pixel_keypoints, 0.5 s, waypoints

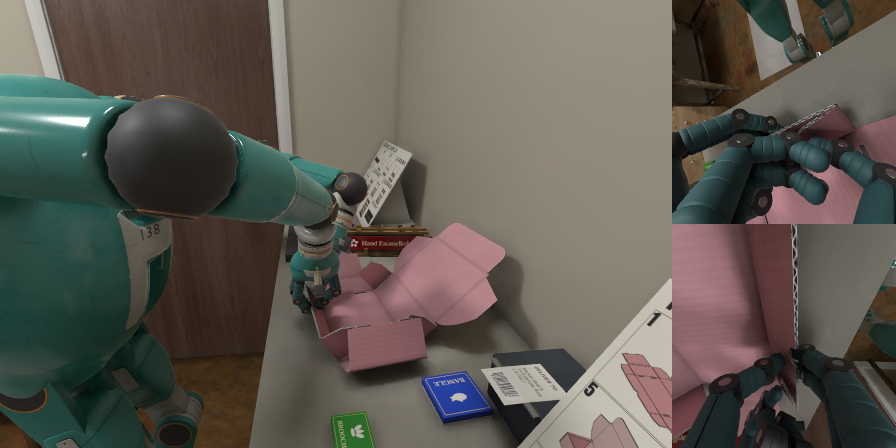R -42 161 696, -4 80 60, -98 9 -18, 0, tips 0 -6 144, 12 5 147, -12 10 147. L -51 140 715, -36 92 -15, 27 25 93, 0, tips 0 31 129, 12 21 97, -12 21 93. Base. Camera 425, -2 -94 -33

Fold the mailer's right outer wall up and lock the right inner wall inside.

R478554501483619500473620500t500519490i500476486m500467479 L497503526486584540485585539t500500501i500500500m500500500 B500500500
